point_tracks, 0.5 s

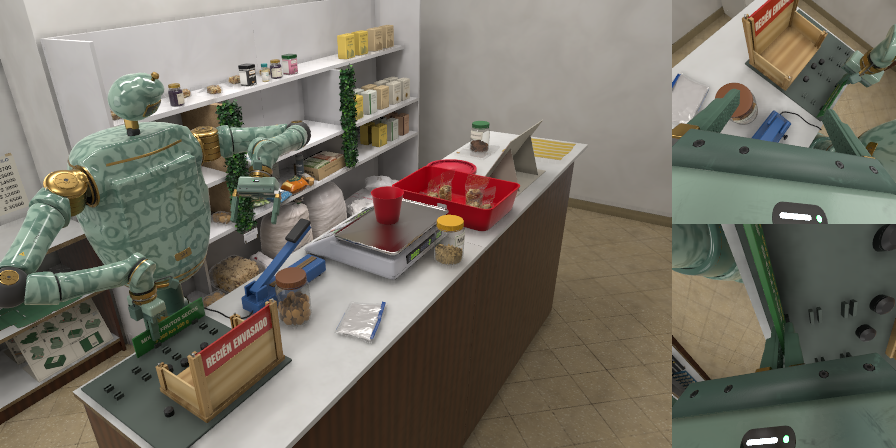R -506 308 1461, 5 90 43, 79 22 -57, 4. L -235 -15 1496, -10 95 -29, -98 -4 19, 110. Base. Camera 942, -5 -90 -44
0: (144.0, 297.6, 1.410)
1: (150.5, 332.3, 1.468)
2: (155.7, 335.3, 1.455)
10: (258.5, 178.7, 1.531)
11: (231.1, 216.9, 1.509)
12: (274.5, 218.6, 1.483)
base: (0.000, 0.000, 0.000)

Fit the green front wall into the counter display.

0: (148.7, 283.5, 1.345)
1: (156.0, 320.5, 1.403)
2: (160.6, 323.0, 1.392)
10: (258.5, 178.7, 1.531)
11: (231.2, 216.9, 1.508)
12: (274.6, 218.6, 1.483)
